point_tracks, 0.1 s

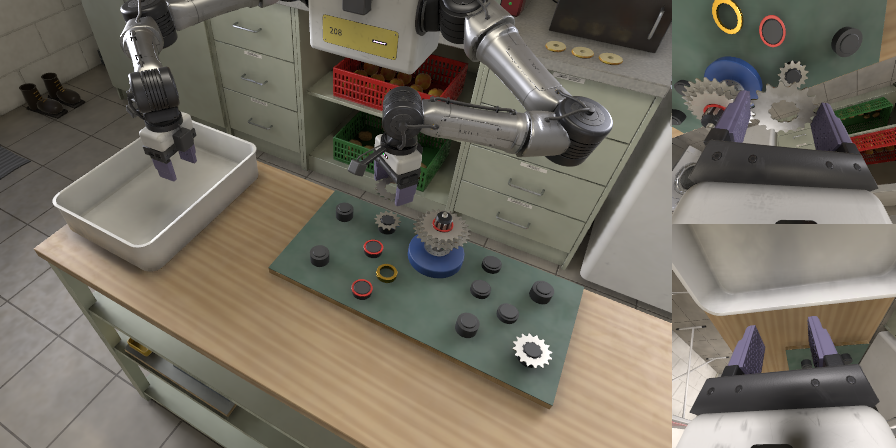R -331 -124 981, 0 69 72, 45 -64 62, 55. L 119 -80 972, 0 69 72, -43 -65 62, 76. Base. Camera 813, 0 -69 -72
0: (161.4, 114.0, 0.895)
1: (164.4, 173.9, 0.958)
2: (188.1, 153.6, 1.004)
10: (398.4, 136.5, 0.885)
11: (381.2, 170.9, 1.001)
12: (404.6, 198.9, 0.942)
base: (0.000, 0.000, 0.000)

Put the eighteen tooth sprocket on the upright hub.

0: (161.4, 114.0, 0.894)
1: (164.4, 173.9, 0.958)
2: (188.0, 153.5, 1.004)
10: (425.0, 138.8, 0.853)
11: (404.5, 176.2, 0.965)
12: (429.2, 200.6, 0.915)
